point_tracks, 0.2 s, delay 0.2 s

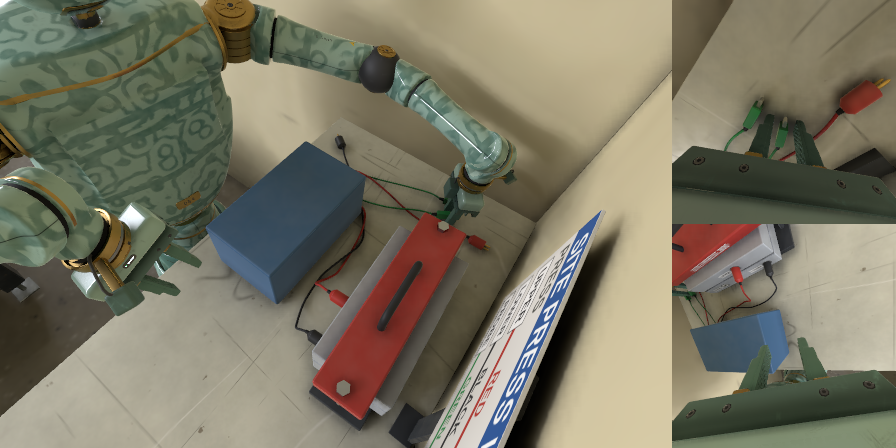R -221 71 527, 31 37 88, -58 80 -14, 38. L 275 -25 891, -11 52 84, -7 84 -53, 28. Base. Camera 742, 3 -54 -84
0: (108.6, 246.2, 0.422)
1: (192.6, 256.3, 0.531)
2: (166.5, 290.0, 0.523)
10: (470.3, 182.0, 0.790)
11: (450.1, 221.2, 0.878)
12: (448.2, 204.5, 0.904)
base: (0.000, 0.000, 0.000)

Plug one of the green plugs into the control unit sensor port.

0: (108.6, 246.3, 0.422)
1: (192.6, 256.4, 0.531)
2: (166.5, 290.1, 0.523)
10: (469.9, 182.4, 0.792)
11: (449.3, 216.5, 0.888)
12: (448.5, 209.5, 0.898)
